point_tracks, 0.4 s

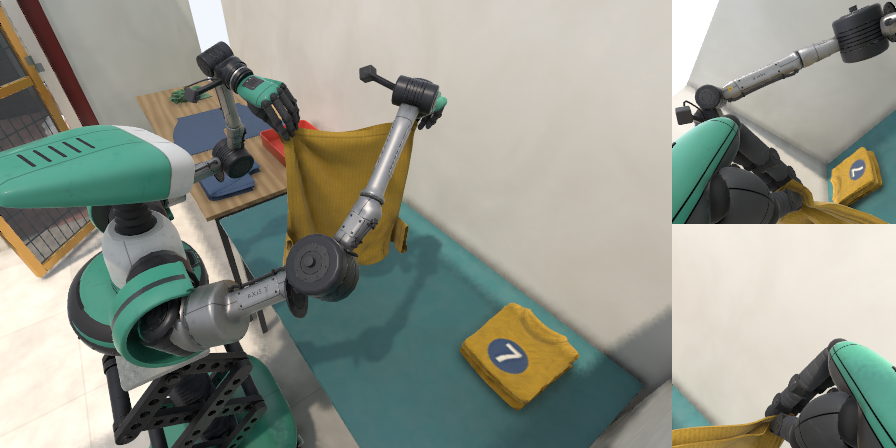R 171 -237 820, -3 36 93, 53 -79 32, 0, tips 13 42 124, 21 48 125, 5 52 127, -12 47 122, -28 49 109. L -109 -198 780, 53 70 48, -56 -13 82, 0, tips 15 -40 125, 22 -51 126, 6 -49 127, -12 -47 122, -28 -49 109. Base. Camera 1717, -2 -75 -66
0: (422.7, 81.7, 0.708)
1: (407.2, 122.9, 0.817)
2: (411.3, 116.8, 0.823)
3: (0.013, 0.042, 0.124)
4: (0.021, 0.048, 0.125)
5: (0.005, 0.052, 0.127)
6: (-0.012, 0.047, 0.122)
7: (-0.028, 0.049, 0.109)
10: (249.5, 83.9, 0.723)
11: (283.0, 132.9, 0.788)
12: (287.0, 132.2, 0.772)
13: (0.015, -0.040, 0.125)
14: (0.022, -0.051, 0.126)
15: (0.006, -0.049, 0.127)
16: (-0.012, -0.047, 0.122)
17: (-0.028, -0.049, 0.109)
base: (0.000, 0.000, 0.000)

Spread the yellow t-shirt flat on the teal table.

0: (424.9, 82.9, 0.704)
1: (409.4, 124.1, 0.813)
2: (413.6, 118.0, 0.819)
3: (0.020, 0.078, 0.104)
4: (0.019, 0.028, 0.115)
5: (0.005, 0.038, 0.120)
6: (-0.012, 0.048, 0.122)
10: (251.7, 85.7, 0.715)
11: (285.0, 135.4, 0.779)
12: (289.1, 134.7, 0.763)
13: (0.020, -0.079, 0.104)
14: (0.019, -0.029, 0.115)
15: (0.005, -0.036, 0.120)
17: (-0.028, -0.050, 0.109)
